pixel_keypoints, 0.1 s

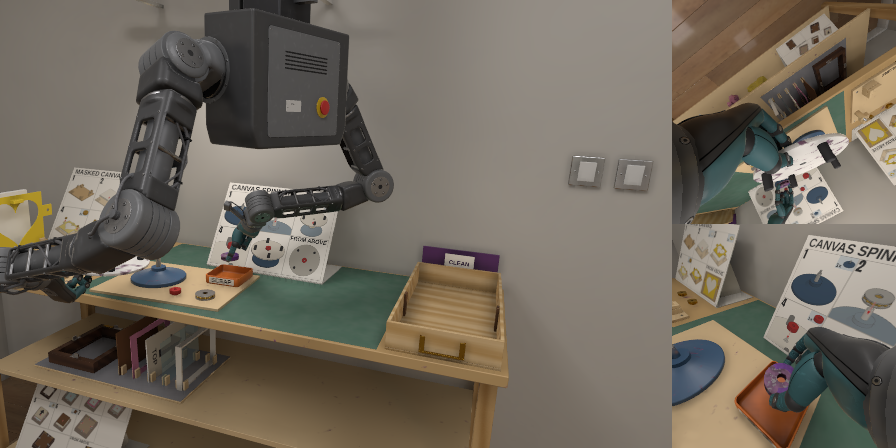R -321 94 1463, -46 87 17, -7 -22 97, 30, tips 15 16 124, 15 77 125, 6 45 63, -10 42 56. L -608 113 1156, 27 -36 90, 1 -93 -37, 0, tips 15 -39 124, 25 -53 126, 6 -54 125, -10 -43 55. Base. Camera 533, 5 -97 -23

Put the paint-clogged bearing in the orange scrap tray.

R411498501394552507396547497t503530492i504471492m500500500r500500500 L209605500248562500250573500t507458473i493523488m498518490r500500500
